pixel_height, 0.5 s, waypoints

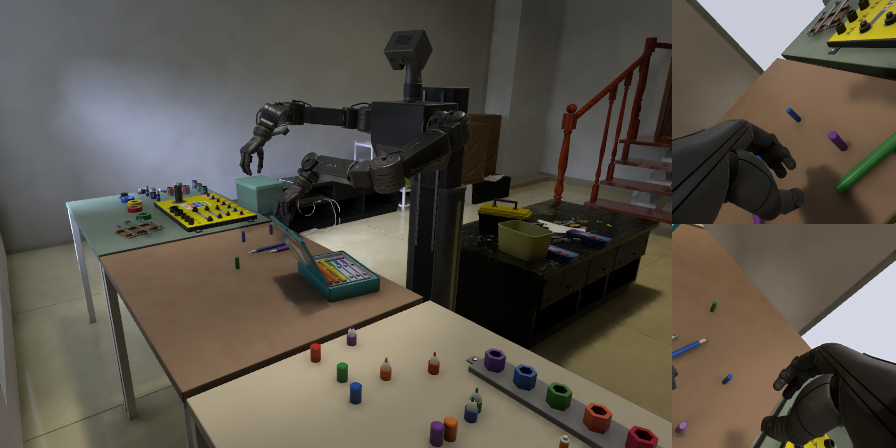R -276 300 1489, 0 100 0, -69 0 -72, 26, tips 13 20 105, 20 59 106, 5 58 105, -8 34 55, -18 33 50. L -167 450 1429, -4 100 -2, 87 4 50, 18, tips 12 -24 104, 20 -55 105, 5 -55 105, -8 -34 55, -18 -32 50. Base. Camera 517, 0 31 95, 100 0 0

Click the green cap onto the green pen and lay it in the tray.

R253170217500500500501t500500500i500500500m500500500r500500499l500500500 L275211063502497496501t500500500i500500500m500499500r500500499l500500500 B500500500
